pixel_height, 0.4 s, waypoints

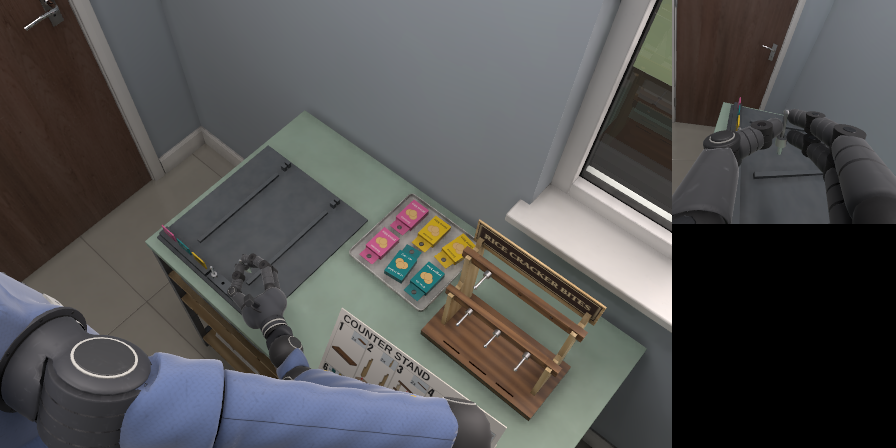R -286 1442 786, -43 12 89, 83 -34 45, 4, tips 0 -13 176, 15 14 177, -15 15 178. Base. Camera 1620, -4 85 53, 100 4 0

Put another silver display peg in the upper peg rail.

R290263261496483455496t500507497i500496499m500494498 B500500500
